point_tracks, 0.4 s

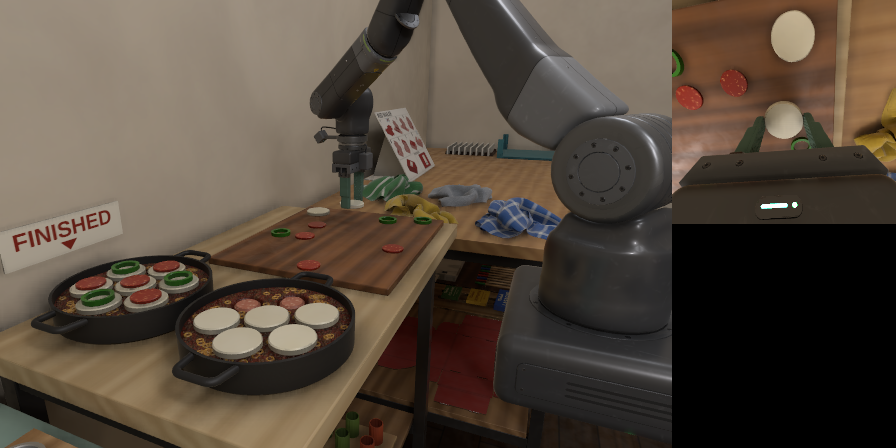R 38 -56 1073, 1 96 29, 47 -26 84, 55. Base. Camera 320, -1 -96 -29
0: (351.2, 148.1, 1.038)
1: (343.9, 202.8, 1.041)
2: (357.9, 196.0, 1.105)
base: (0.000, 0.000, 0.000)

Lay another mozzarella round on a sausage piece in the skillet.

0: (343.2, 148.8, 0.947)
1: (333.2, 208.4, 0.953)
2: (353.1, 201.1, 1.011)
